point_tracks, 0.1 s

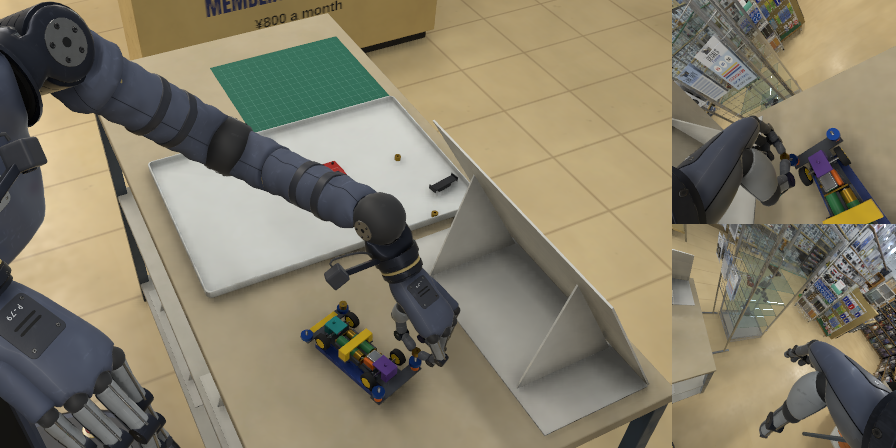R -190 149 623, 0 71 70, 90 30 -30, 96, tips 15 -12 123, 21 106 124, 4 106 125, -13 107 122, -28 104 102. L 121 192 1164, 0 71 70, -69 -51 51, 2, tips 18 -34 106, 18 -58 108, 6 -44 67, -10 -42 60, -21 -40 54. Base. Camera 1010, 0 -71 -70
0: (55.7, 315.9, 0.539)
1: (34.8, 385.8, 0.640)
2: (154.7, 440.6, 0.605)
3: (0.015, -0.012, 0.123)
4: (0.021, 0.106, 0.124)
5: (0.004, 0.106, 0.125)
6: (-0.013, 0.107, 0.122)
7: (-0.028, 0.104, 0.102)
10: (423.8, 301.0, 1.080)
11: (411.5, 349.1, 1.169)
12: (422.7, 358.0, 1.158)
13: (0.018, -0.034, 0.106)
14: (0.018, -0.058, 0.108)
15: (0.006, -0.044, 0.067)
16: (-0.010, -0.042, 0.060)
17: (-0.021, -0.040, 0.054)
base: (0.000, 0.000, 0.000)

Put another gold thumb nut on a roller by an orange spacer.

0: (55.7, 315.7, 0.539)
1: (34.8, 385.6, 0.640)
2: (154.7, 440.4, 0.605)
10: (423.4, 305.2, 1.086)
11: (411.8, 353.3, 1.175)
12: (421.9, 361.3, 1.165)
13: (0.018, -0.035, 0.105)
14: (0.019, -0.056, 0.106)
15: (0.006, -0.044, 0.068)
16: (-0.010, -0.041, 0.059)
